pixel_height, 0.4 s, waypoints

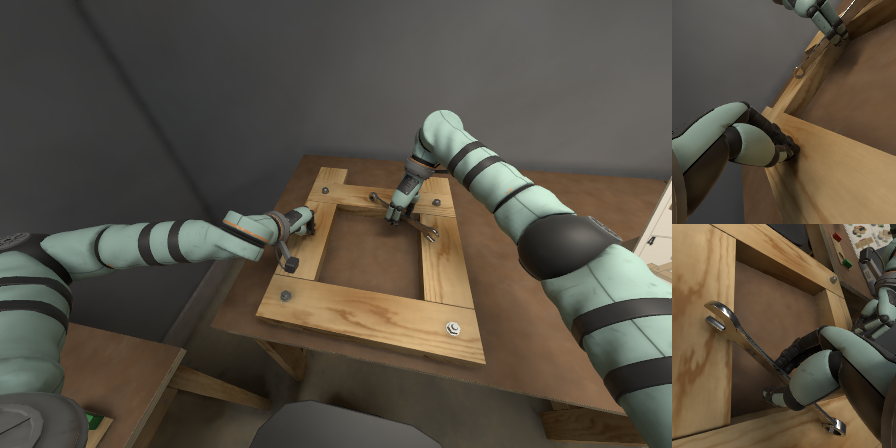R 152 410 392, 13 99 10, -79 16 -59, 25, tips 13 20 104, 17 58 105, 4 58 105. L -78 411 354, 12 95 30, -50 32 -81, 0, tips 11 -42 103, 18 -41 105, 3 -43 105. Base. Camera 459, -3 74 68, 100 3 0

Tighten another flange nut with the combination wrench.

R402214058508497488501t500500500i500499501m500500500 L309234035498500500500t502502501i499502500m500503500 B500500500
